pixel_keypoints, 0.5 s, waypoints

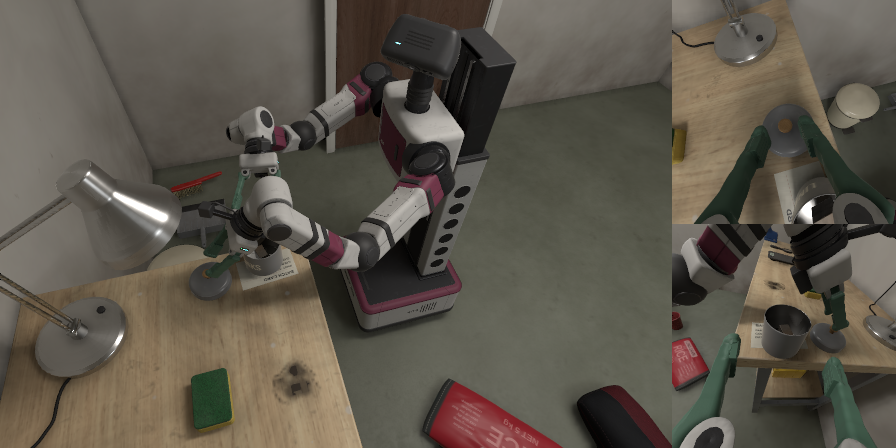R -172 -43 963, 9 96 -25, -100 7 -6, 100. L -255 78 874, -65 60 46, -27 -76 60, 36. Camera 1690, 1 -63 -78

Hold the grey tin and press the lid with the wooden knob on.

R422399500451468500398473500 L401521526371552526373587523
